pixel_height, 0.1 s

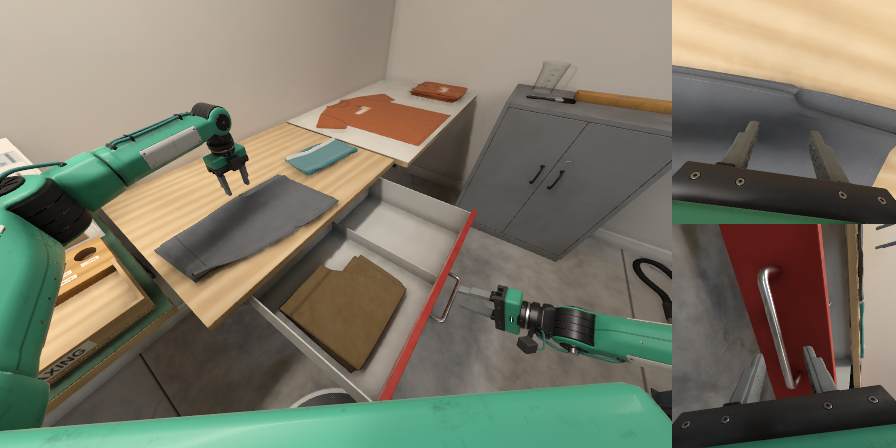R 352 580 286, -70 45 56, -33 -89 31, 46. L -320 431 595, 0 100 1, 57 0 82, 60. Base. Camera 661, 0 71 70, 100 0 0

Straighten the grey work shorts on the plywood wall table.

R466292096489512498502 L236185230 B500500500
